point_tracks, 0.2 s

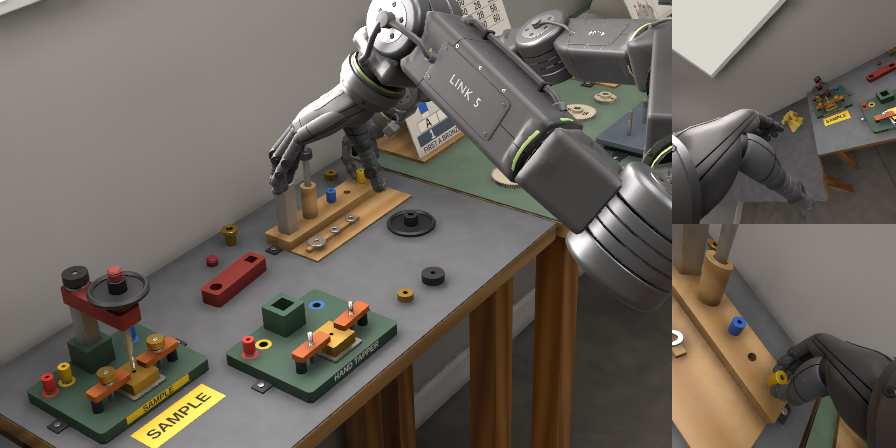R 48 -97 2098, 7 86 50, -92 -14 37, 10, tips 12 27 104, 21 51 106, 5 50 105, -8 34 53, -17 33 48. L -5 -45 1156, 7 86 50, 96 7 -26, 81, tips 13 10 103, 18 -89 104, 3 -90 105, -11 -90 102, -24 -88 86. Base. Camera 1010, -7 -86 -50
0: (356.8, 112.8, 2.038)
1: (368.1, 172.3, 2.093)
2: (353.0, 170.3, 2.104)
3: (0.012, 0.027, 0.104)
4: (0.021, 0.051, 0.106)
5: (0.005, 0.050, 0.105)
6: (-0.008, 0.034, 0.053)
7: (-0.017, 0.033, 0.048)
10: (321.6, 70.9, 1.097)
11: (377.7, 182.3, 1.143)
12: (283.9, 176.3, 1.169)
13: (0.013, 0.010, 0.103)
14: (0.018, -0.089, 0.104)
15: (0.003, -0.090, 0.105)
16: (-0.011, -0.090, 0.102)
17: (-0.024, -0.088, 0.086)
base: (0.000, 0.000, 0.000)

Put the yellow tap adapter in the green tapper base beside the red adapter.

0: (356.3, 104.6, 2.030)
1: (365.0, 164.2, 2.086)
2: (355.1, 162.9, 2.094)
3: (0.014, 0.039, 0.101)
4: (0.018, 0.042, 0.103)
5: (0.005, 0.044, 0.102)
6: (-0.008, 0.034, 0.051)
7: (-0.017, 0.033, 0.046)
10: (321.6, 70.9, 1.096)
11: (377.8, 182.2, 1.143)
12: (284.0, 176.2, 1.169)
